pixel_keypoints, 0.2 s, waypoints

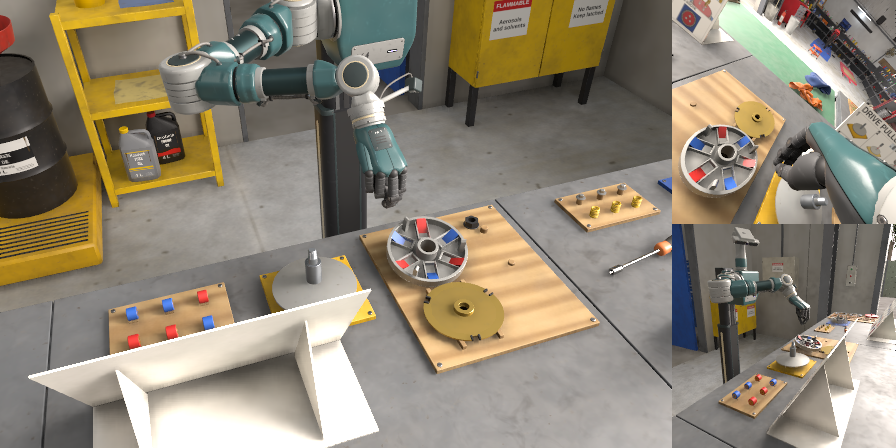R 97 -48 1078, 3 78 62, 36 57 -73, 0, tips 15 46 123, 23 53 125, 6 52 124, -10 40 64, -21 39 58. Base. Camera 1670, -3 -79 -62

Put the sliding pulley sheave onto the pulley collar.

R564389513554458526570486496t500470502i503531501m500529502r500500501l500500501 B500500500
